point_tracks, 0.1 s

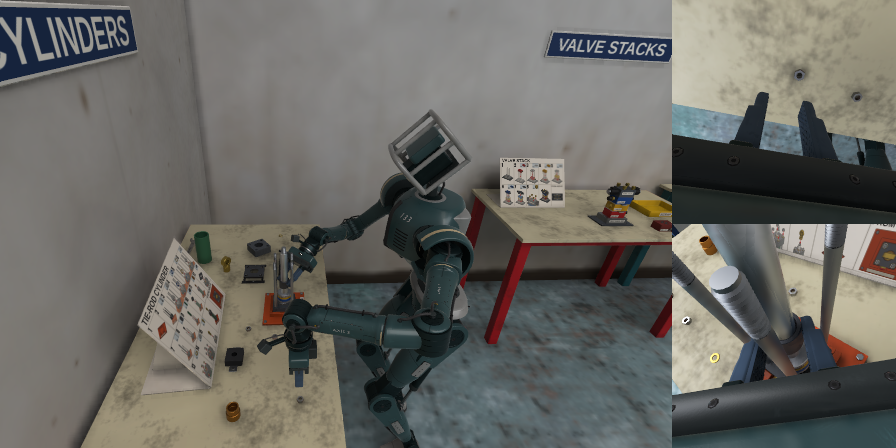R -182 203 1351, -56 76 -34, -78 -34 52, 35. L -96 395 983, -4 87 49, -10 -49 86, 33. Base. Camera 967, 5 -87 -48
0: (303.9, 253.2, 1.392)
1: (289.8, 282.7, 1.336)
2: (278.9, 276.3, 1.365)
10: (297.6, 341.7, 0.923)
11: (297.9, 366.3, 1.005)
12: (298.2, 383.3, 0.960)
base: (0.000, 0.000, 0.000)

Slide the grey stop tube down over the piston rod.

0: (303.8, 257.0, 1.398)
1: (289.4, 286.2, 1.344)
2: (279.2, 280.2, 1.371)
10: (297.5, 341.8, 0.923)
11: (297.9, 366.3, 1.005)
12: (298.1, 383.4, 0.960)
